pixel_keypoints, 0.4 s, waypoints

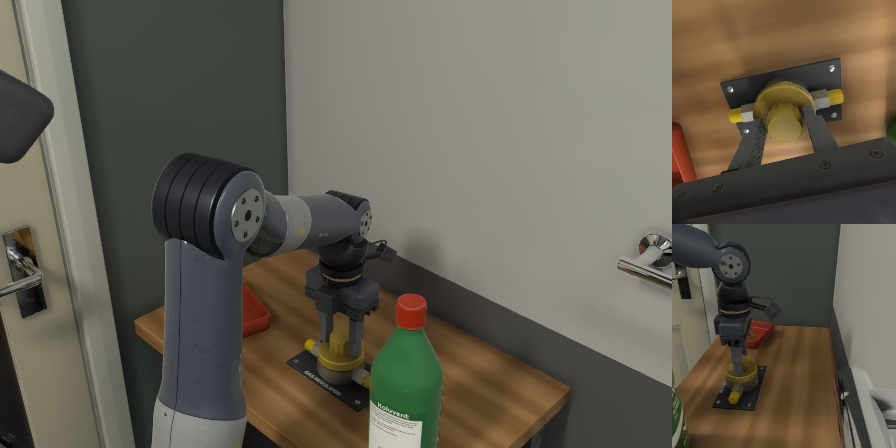R 8 186 1201, -1 88 48, 77 31 -55, 46. Camera 809, 1 -88 -48

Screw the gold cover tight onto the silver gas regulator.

R505578499497667491511677508
